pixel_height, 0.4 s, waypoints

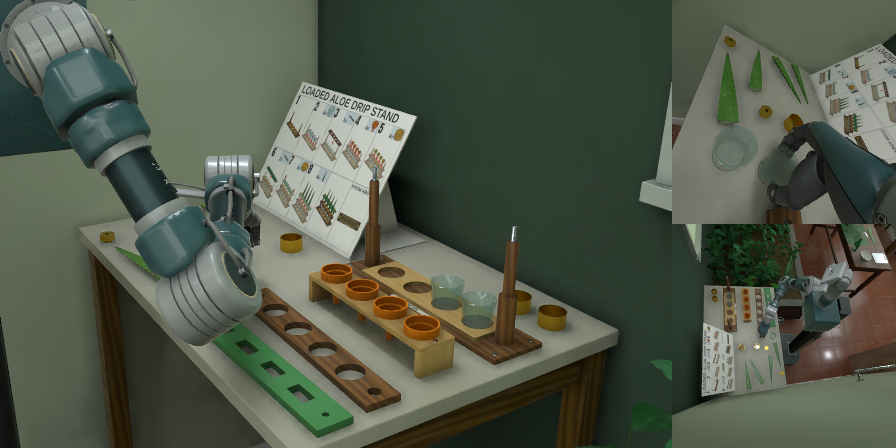R -181 554 1260, 0 100 0, -6 0 100, 47, tips 15 15 124, 24 77 125, 6 76 125, -10 40 64, -21 39 58. Base. Camera 595, 0 35 94, 100 -1 0

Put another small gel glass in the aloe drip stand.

R228263046500500500484t500512498i499493500m500493499r500500496l501500497 B500500500
